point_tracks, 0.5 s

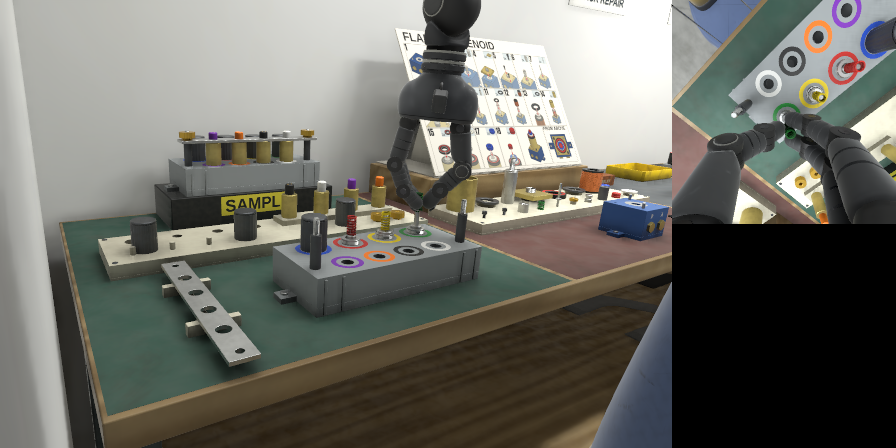R 133 -43 727, -9 95 29, -97 -15 20, 0, tips 0 -10 176, 15 10 178, -15 12 179. Base. Camera 268, 4 -96 -28
0: (434.9, 113.3, 0.692)
1: (429.8, 195.2, 0.725)
2: (416.5, 193.4, 0.729)
3: (0.000, -0.010, 0.176)
4: (0.015, 0.010, 0.178)
5: (-0.015, 0.012, 0.179)
base: (0.000, 0.000, 0.000)

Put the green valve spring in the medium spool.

0: (434.5, 119.1, 0.694)
1: (428.5, 200.5, 0.727)
2: (415.3, 198.5, 0.731)
3: (0.000, -0.006, 0.175)
4: (0.015, 0.008, 0.178)
5: (-0.015, 0.008, 0.177)
